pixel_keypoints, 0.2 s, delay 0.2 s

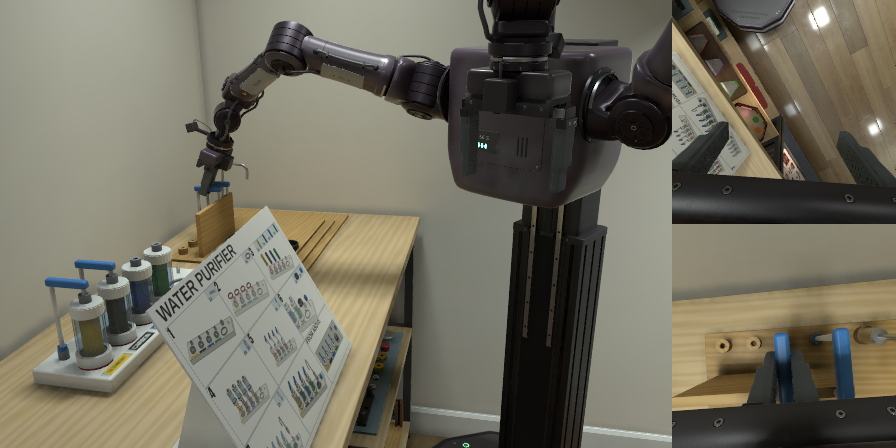R -346 -91 1661, -34 86 38, 24 -32 92, 13. L 211 -62 755, 2 95 32, 68 22 -70, 110. Base. Camera 1363, -2 -95 -32

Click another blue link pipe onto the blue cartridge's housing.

R378367479364431483367428476 L680270500 B500500500
